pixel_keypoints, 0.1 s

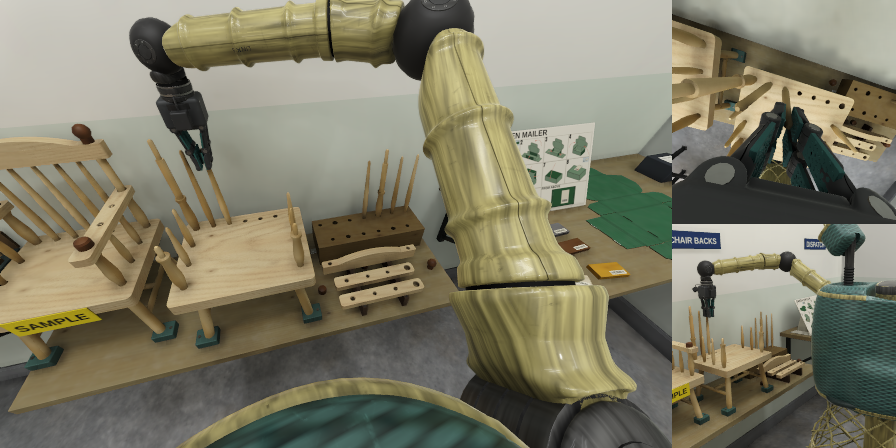R -329 -161 634, -1 72 69, 97 -16 18, 9. Base. Head -24 43. Camera 780, 0 -73 -68

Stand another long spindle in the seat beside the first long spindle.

R349329507358405501377401506 B500500500 E500500
